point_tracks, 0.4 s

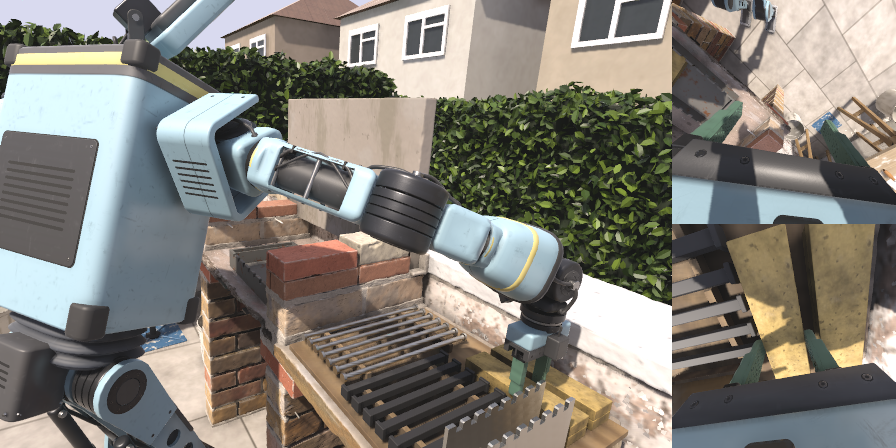R 341 284 724, -6 96 26, 86 -9 51, 56. L -568 -241 1198, -5 96 26, -91 -15 38, 110. Base. Camera 506, 5 -96 -26
0: (539.1, 322.3, 0.693)
1: (513.0, 389.3, 0.705)
2: (539.2, 377.0, 0.743)
10: (138.9, 98.4, 1.167)
11: (126.3, 139.5, 1.223)
12: (158.6, 142.6, 1.173)
base: (0.000, 0.000, 0.000)

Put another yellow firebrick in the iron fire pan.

0: (519.6, 285.1, 0.707)
1: (497.7, 351.6, 0.719)
2: (518.0, 341.3, 0.757)
